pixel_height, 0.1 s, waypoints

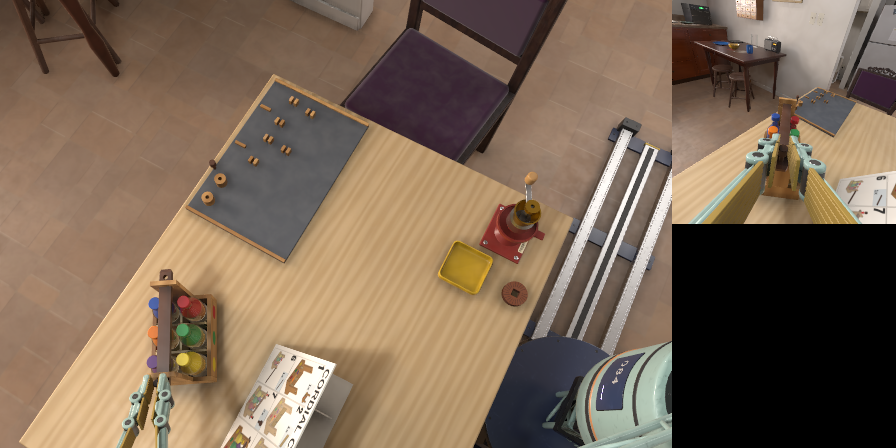R -327 1043 54, -6 53 85, 100 0 8, 14. Base. Camera 1276, 0 94 33, 100 0 0

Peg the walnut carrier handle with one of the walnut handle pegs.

R155389225501500500486 B500500500
